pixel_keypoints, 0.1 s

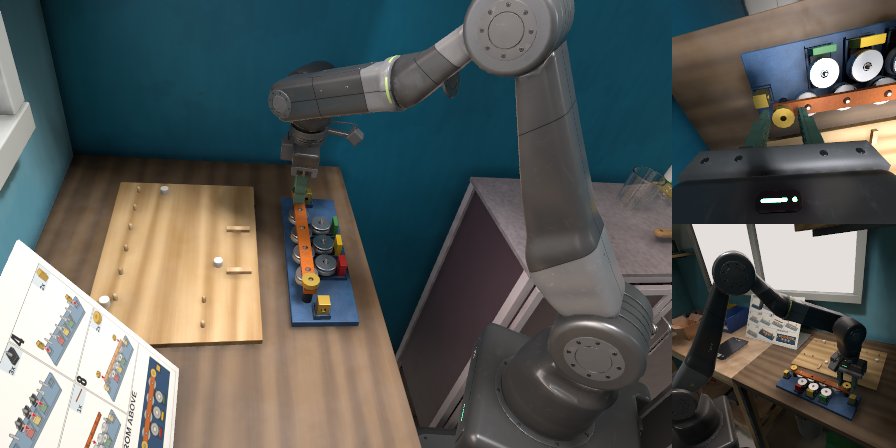R -73 -67 968, -17 75 64, 4 66 -75, 38. Base. Camera 1509, 17 -75 -64

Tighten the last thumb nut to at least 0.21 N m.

R470372501457437497468462505 B500500500
